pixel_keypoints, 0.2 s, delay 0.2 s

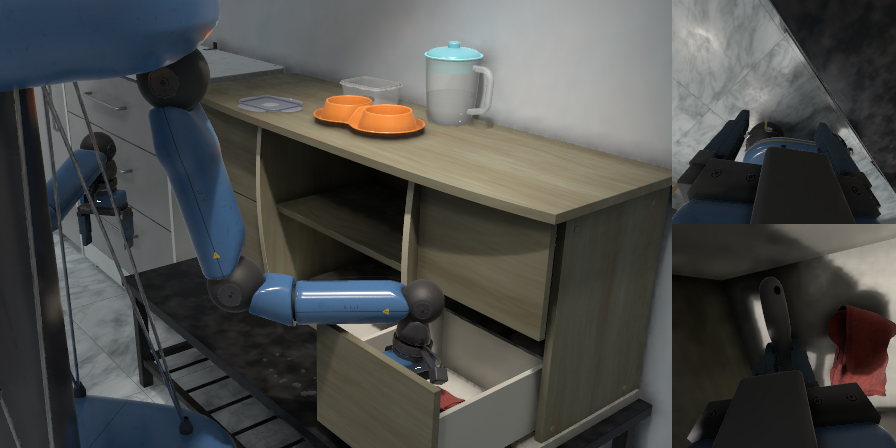R 107 336 1438, -18 92 35, 78 -9 62, 23. L -532 40 1873, 0 93 36, 98 8 -19, 94. Base. Camera 878, 0 -93 -36

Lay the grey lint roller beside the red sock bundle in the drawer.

R572692500546784497570773503 B500500500
